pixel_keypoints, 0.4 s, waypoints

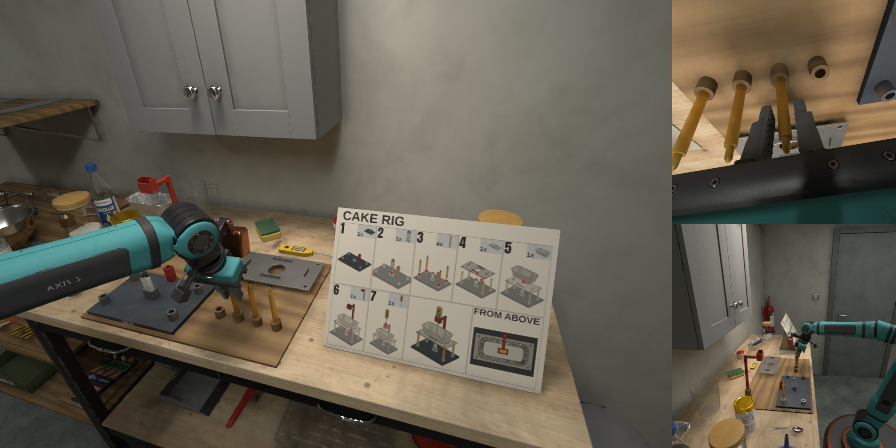R -235 158 805, 13 66 74, -97 -8 24, 22. Base. Camera 611, -5 -87 -49

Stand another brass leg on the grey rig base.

R378562512406608511390605511 B500500500
